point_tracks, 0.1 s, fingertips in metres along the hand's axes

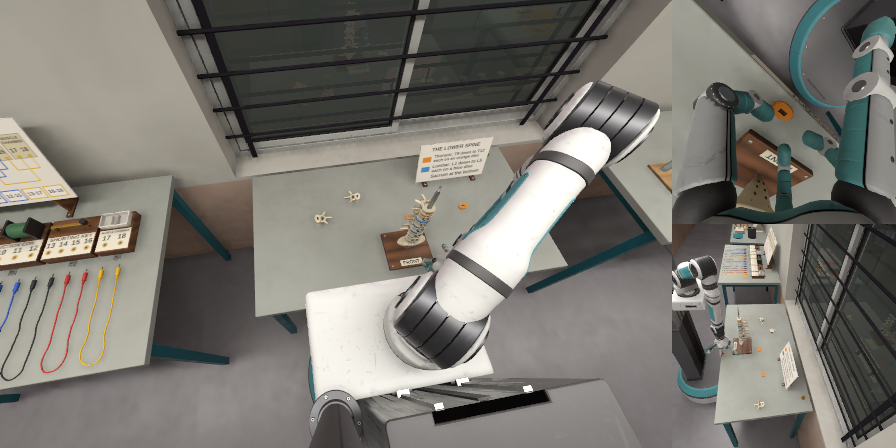R 359 185 971, -1 48 88, -100 1 -1, 46, tips 0 -31 132, 108 -35 133, 18 25 132, -18 25 133, -112 -36 130. Base. Camera 981, 0 -48 -88
0: (450.8, 264.2, 0.866)
1: (447.5, 276.1, 0.972)
2: (428.7, 276.4, 0.971)
3 thumb: (0.000, -0.031, 0.132)
4 index: (0.108, -0.035, 0.133)
5 middle: (0.018, 0.025, 0.132)
6 ring: (-0.018, 0.025, 0.133)
7 little: (-0.112, -0.036, 0.130)
base: (0.000, 0.000, 0.000)

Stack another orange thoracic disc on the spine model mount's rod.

0: (449.1, 266.8, 0.886)
1: (446.1, 278.1, 0.992)
2: (427.7, 278.6, 0.991)
4 index: (0.111, -0.036, 0.131)
5 middle: (0.018, 0.024, 0.132)
6 ring: (-0.019, 0.026, 0.133)
7 little: (-0.112, -0.036, 0.129)
